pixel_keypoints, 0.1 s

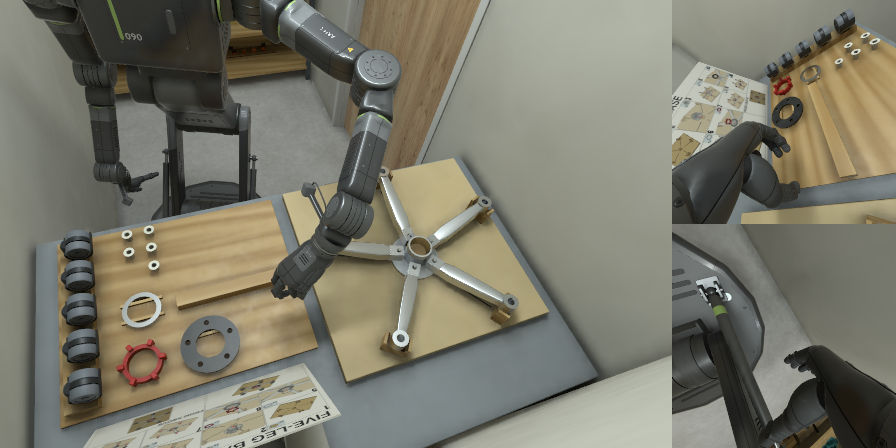R -690 -156 1550, 47 -23 85, -76 37 53, 96, tips 15 -12 123, 21 106 124, 4 106 125, -12 107 122, -28 104 102. L -84 122 899, -7 51 86, 81 -47 34, 44, tips 15 -18 125, 24 -76 126, 7 -76 125, -10 -40 66, -21 -39 60. Base. Camera 1776, 11 -54 -84

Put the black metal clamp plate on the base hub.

R281442500320425500303445500t500500500i500500500m500500500r500500500l500500500 L459547501471574499448595502t500500500i500500500m500500500l499500499 B515487444
